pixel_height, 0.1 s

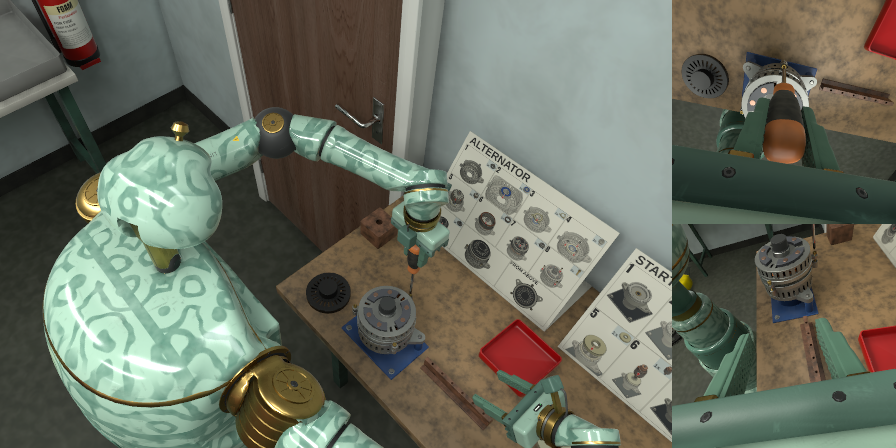R 260 1061 412, -58 48 66, 75 1 66, 60. L 134 997 673, 0 100 0, 65 1 -76, 29. Base. Camera 1283, -2 80 60, 100 3 0

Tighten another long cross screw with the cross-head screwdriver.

R491388223 L415255281500500500471
